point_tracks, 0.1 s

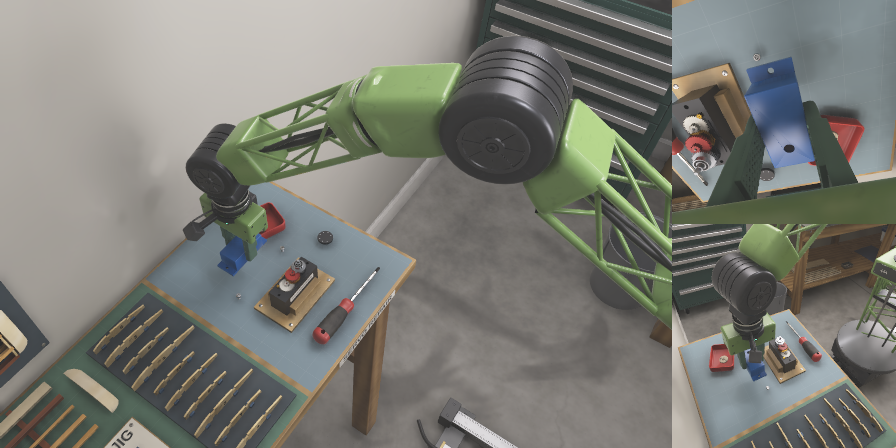R -175 50 1158, 0 61 79, -82 -45 36, 37. Base. Camera 1886, -1 -62 -79
0: (232.4, 209.3, 1.064)
1: (252.7, 257.1, 1.148)
2: (229.5, 242.9, 1.168)
base: (0.000, 0.000, 0.000)

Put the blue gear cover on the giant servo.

0: (252.8, 206.6, 1.029)
1: (264.6, 251.4, 1.120)
2: (255.9, 246.2, 1.127)
